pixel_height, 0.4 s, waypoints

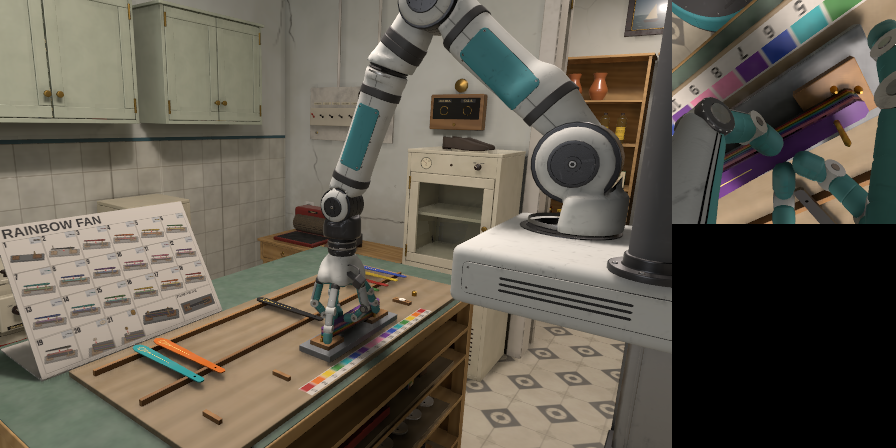R 21 419 950, 2 100 0, -82 2 57, 14, tips 0 -15 132, 94 -31 143, 8 12 132, -9 12 132, -94 -30 143. Base. Camera 480, 0 21 98, 100 -2 0

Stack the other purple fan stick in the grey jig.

R340319060500500500503t500499500i500500500m500501500r500501500l500500500 B500500500
